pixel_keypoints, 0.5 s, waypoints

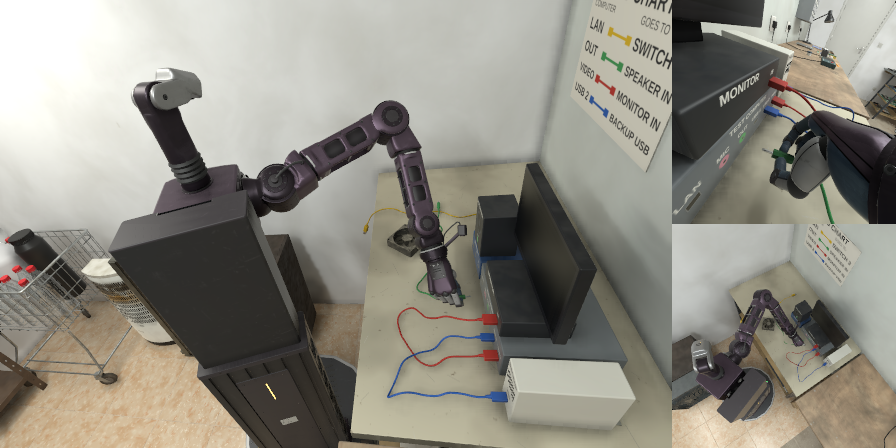R 297 183 828, 56 70 45, -20 63 -75, 1, tips 15 27 91, 17 45 91, 6 37 53, -8 36 47, -18 35 43. Base. Camera 1632, -18 -77 -62

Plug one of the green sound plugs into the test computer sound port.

R612580492633624489633632495t502504498i500496498m500500501r500498501l500500500 B500500500
